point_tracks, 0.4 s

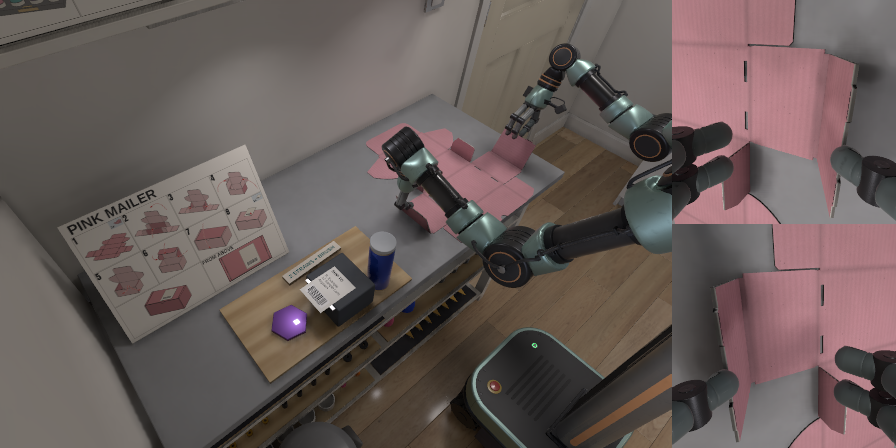R 545 -271 1304, -35 79 51, -70 14 -70, 58, tips 0 -36 137, 12 39 140, -12 39 140. L 221 -75 1132, 33 38 87, -71 71 -4, 59, tips 0 37 137, 12 -39 140, -12 -39 140. Base. Camera 913, 0 -65 -76
0: (539.3, 95.7, 1.243)
1: (521.0, 133.1, 1.331)
2: (510.6, 133.0, 1.277)
3: (0.000, -0.036, 0.137)
4: (0.012, 0.039, 0.140)
5: (-0.012, 0.039, 0.140)
10: (411.4, 172.6, 1.028)
11: (408.9, 205.2, 1.131)
12: (430.0, 183.9, 1.134)
13: (0.000, 0.037, 0.137)
14: (0.012, -0.039, 0.140)
15: (-0.012, -0.039, 0.140)
base: (0.000, 0.000, 0.000)

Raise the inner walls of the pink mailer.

0: (528.9, 104.0, 1.235)
1: (510.2, 141.8, 1.319)
2: (500.1, 140.8, 1.264)
3: (0.000, -0.035, 0.139)
10: (422.2, 168.0, 1.055)
11: (421.5, 198.8, 1.159)
12: (441.1, 177.9, 1.158)
13: (0.000, 0.035, 0.139)
